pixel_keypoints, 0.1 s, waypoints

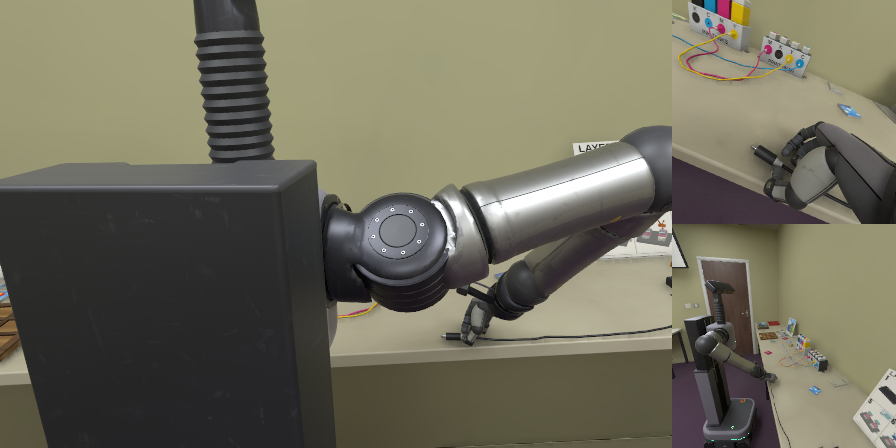R 232 207 953, -39 86 33, 17 -29 94, 9, tips 14 24 90, 15 55 92, 6 37 62, -8 34 55. Base. Camera 490, -6 -96 -29

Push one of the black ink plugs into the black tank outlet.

R658591500626678498625664504t500499500i500500500m500500500r500501499 B500500500
